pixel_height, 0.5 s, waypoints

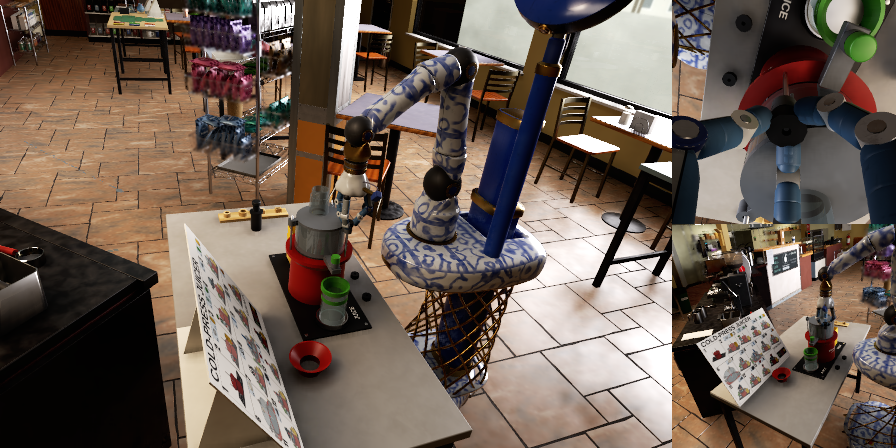R 89 606 1083, 0 100 0, -99 0 -14, 20, tips 0 -18 145, 20 5 146, -11 11 145. Base. Camera 878, 4 50 87, 100 -9 0

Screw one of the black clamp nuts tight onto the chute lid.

R348219276500501500502t500499500i501500500m499501500 B500501500
